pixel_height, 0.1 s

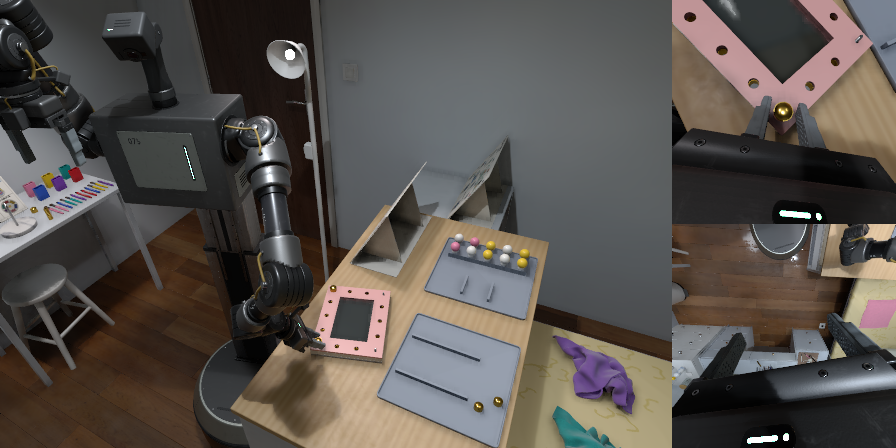R -587 359 769, 0 100 0, 98 0 -21, 110. L -119 1053 852, 59 76 27, 41 0 -91, 34. Base. Camera 1100, -4 59 81, 100 6 0

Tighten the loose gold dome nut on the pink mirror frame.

R052156742 L317339047492476512500 B500500500
